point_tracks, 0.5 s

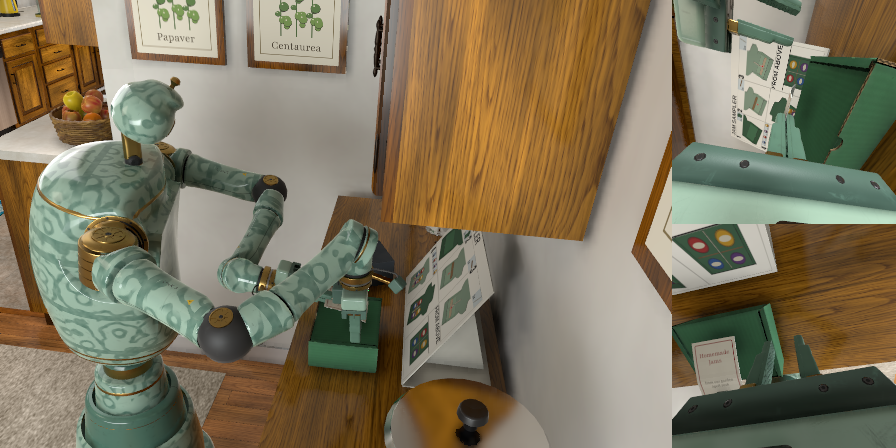R 41 218 1142, 2 87 49, -10 49 -87, 29. L -21 164 1256, 97 24 0, -21 85 49, 0. Base. Camera 859, 4 -88 -47
0: (354.6, 281.4, 1.083)
1: (355.6, 321.8, 1.163)
2: (354.1, 337.3, 1.121)
10: (274.2, 282.9, 1.256)
11: (325.0, 299.1, 1.261)
12: (326.7, 292.1, 1.251)
base: (0.000, 0.000, 0.000)

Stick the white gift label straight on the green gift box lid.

0: (359.5, 263.2, 1.165)
1: (359.5, 302.9, 1.243)
2: (358.0, 316.3, 1.201)
10: (277.2, 297.0, 1.275)
11: (327.2, 312.7, 1.279)
12: (329.0, 305.8, 1.269)
